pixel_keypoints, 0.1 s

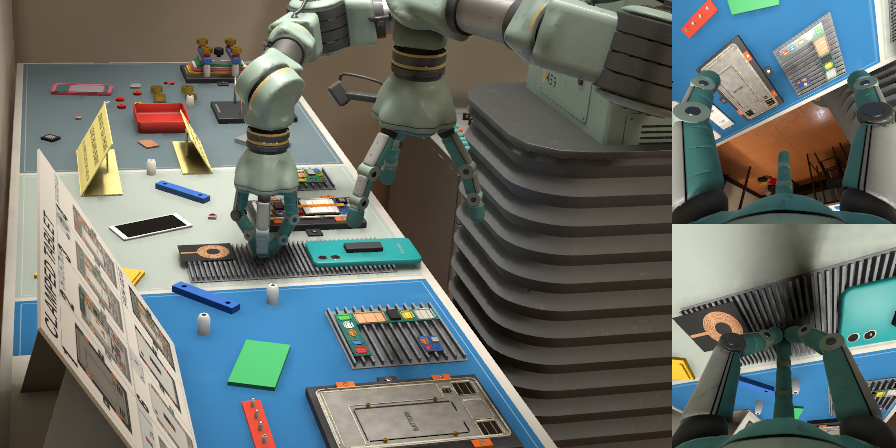R -104 33 1619, -6 93 36, 86 23 -46, 4, tips 0 -10 145, 9 5 145, -8 4 144. L 82 -28 1295, -6 92 39, -22 -39 89, 142, tips 0 82 147, 71 -41 147, -71 -41 147. Base. Camera 696, 6 -92 -39

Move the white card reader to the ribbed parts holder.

R430415500417528502438538498t500492502i507504502m492505502 B500500500
